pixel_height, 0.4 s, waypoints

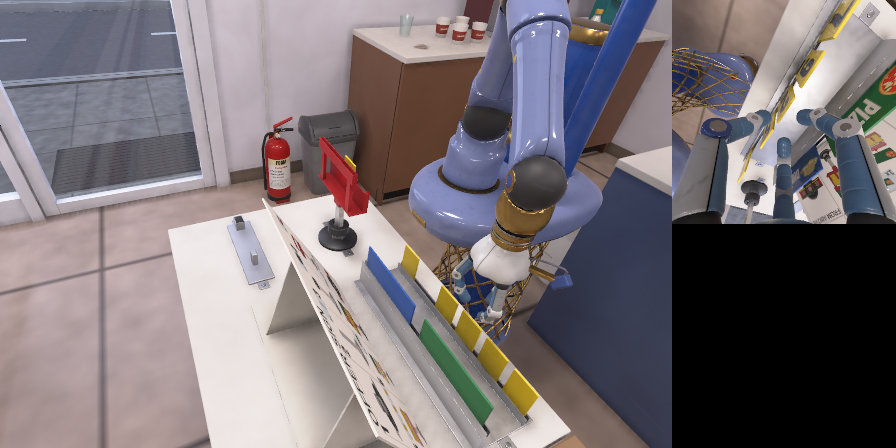R 284 527 456, -1 100 2, -91 0 -42, 34, tips 0 -25 147, 22 12 147, -22 13 147. Base. Camera 658, 3 62 78, 100 -5 0

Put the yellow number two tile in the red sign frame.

R478304125499500500499t500502500i498499500m502499500 B500500500
